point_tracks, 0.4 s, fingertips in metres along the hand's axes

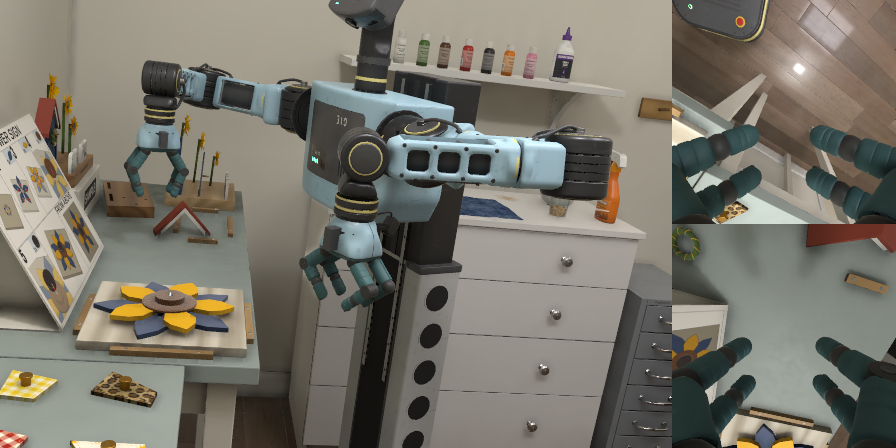R -368 -73 1516, -12 96 24, 90 0 44, 52, tips 19 -34 131, 19 34 131, -19 34 131, -19 -34 131. L 9 118 1053, -13 96 26, 69 27 -67, 34, tips 18 25 109, 19 -25 110, -19 -25 110, -19 25 109. Base. Camera 1355, 12 -96 -26
0: (157.9, 128.6, 1.487)
1: (136.4, 186.8, 1.500)
2: (171.8, 187.6, 1.532)
3 thumb: (0.019, -0.034, 0.131)
4 index: (0.019, 0.034, 0.131)
5 middle: (-0.019, 0.034, 0.131)
6 ring: (-0.019, -0.034, 0.131)
10: (352.4, 225.2, 1.022)
11: (354.8, 313.1, 1.035)
12: (328.2, 300.0, 1.071)
13 thumb: (0.018, 0.025, 0.109)
14 index: (0.019, -0.025, 0.110)
15 middle: (-0.019, -0.025, 0.110)
16 ring: (-0.019, 0.025, 0.109)
base: (0.000, 0.000, 0.000)

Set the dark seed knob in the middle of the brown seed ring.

0: (152.9, 114.4, 1.616)
1: (133.9, 166.2, 1.650)
2: (165.5, 170.7, 1.645)
4 index: (0.019, 0.035, 0.131)
10: (352.3, 224.9, 1.023)
11: (354.8, 312.9, 1.035)
12: (328.2, 299.8, 1.072)
